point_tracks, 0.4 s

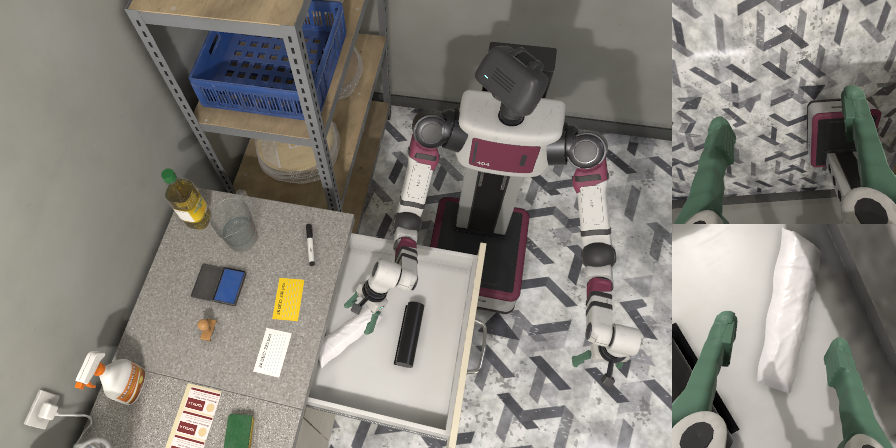R 69 270 1690, -30 67 68, -57 -70 43, 84. L 721 380 1597, 8 47 88, -100 -1 9, 100. Camera 1742, -11 -45 -89
0: (372.8, 291.4, 1.609)
1: (369.0, 329.4, 1.668)
2: (348.2, 302.0, 1.713)
10: (611.2, 348.8, 1.491)
11: (573.7, 360.0, 1.603)
12: (618.8, 361.4, 1.592)

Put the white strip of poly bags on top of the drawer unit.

0: (371.7, 293.2, 1.618)
1: (367.9, 330.9, 1.678)
2: (347.2, 303.6, 1.722)
10: (611.1, 348.9, 1.492)
11: (573.6, 360.0, 1.603)
12: (618.7, 361.5, 1.592)
